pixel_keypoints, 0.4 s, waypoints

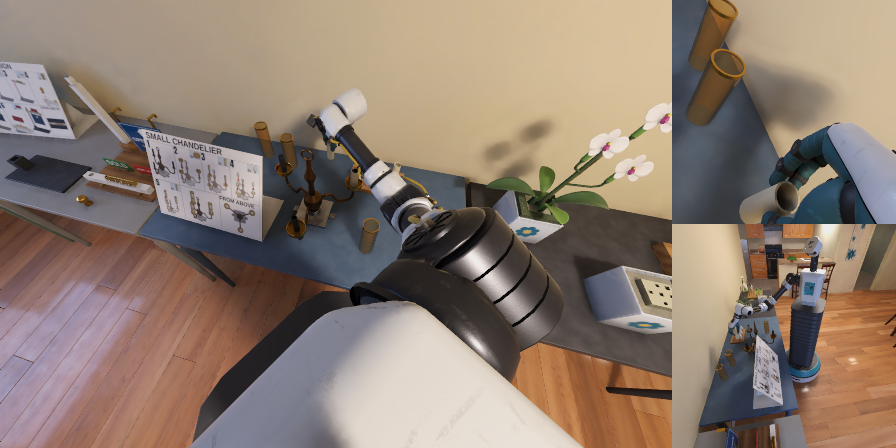R -18 -280 816, -1 52 85, -39 -79 48, 19, tips 15 30 124, 24 65 125, 6 64 126, -10 42 56, -22 42 51. Base. Head -44 57. Camera 1473, 1 -53 -85

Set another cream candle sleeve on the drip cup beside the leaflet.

R463321425469378438467370431t500513496i500495498m500493497r500500500l500500500 B500500500
